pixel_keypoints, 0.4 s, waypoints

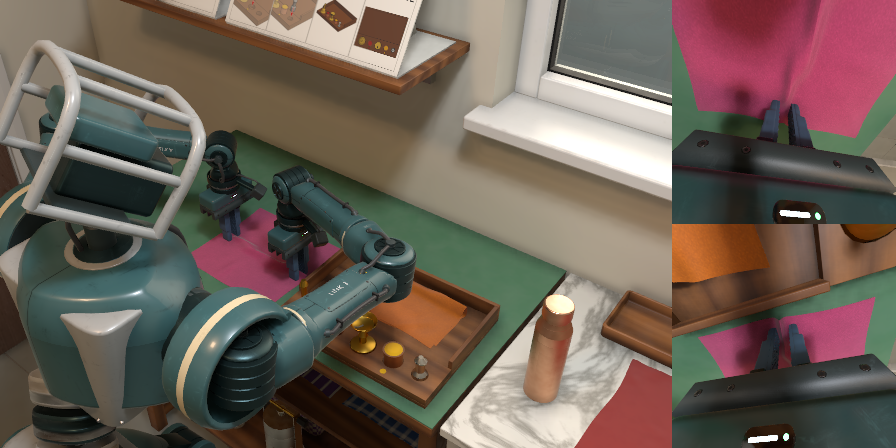R -76 94 1491, 2 80 60, -65 46 -60, 15. L -227 18 1598, 2 80 60, -66 46 -60, 14. Base. Camera 983, -2 -80 -60

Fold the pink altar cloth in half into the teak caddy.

R458498503466563501457574504 L390445501393517502401509499 B500500500
